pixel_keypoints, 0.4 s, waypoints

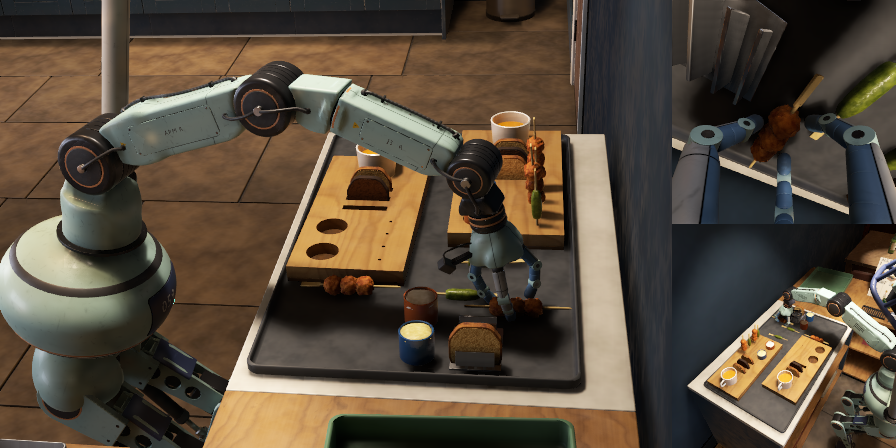R 289 127 1766, 29 84 45, 15 -50 85, 54, tips 0 -35 147, 30 18 146, -30 17 146. Base. Camera 1837, -7 -87 -50

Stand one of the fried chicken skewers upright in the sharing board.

R655522500672629502672595498t500506499i498499500m503498500 B500500500
